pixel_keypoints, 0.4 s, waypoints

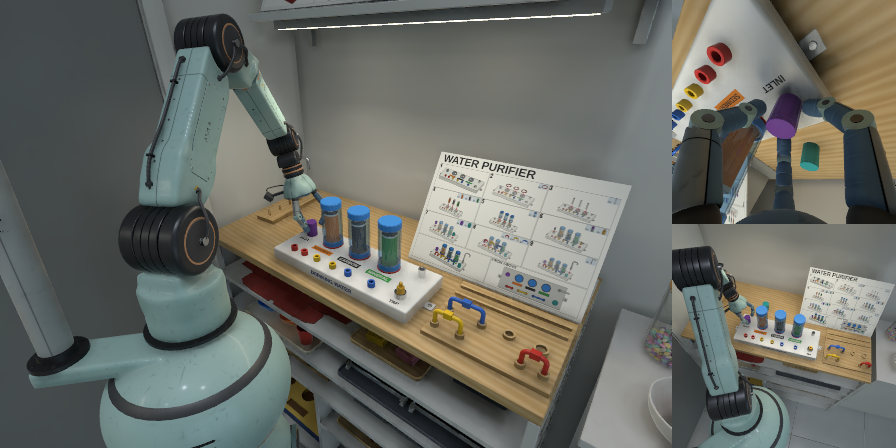R -74 0 1095, 29 92 26, 37 -36 86, 45, tips 0 -30 147, 27 16 147, -26 15 146. Base. Camera 591, -5 -88 -48

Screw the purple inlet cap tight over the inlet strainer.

R461441499470503509477495491t500512500i489494500m509495501 B500500500
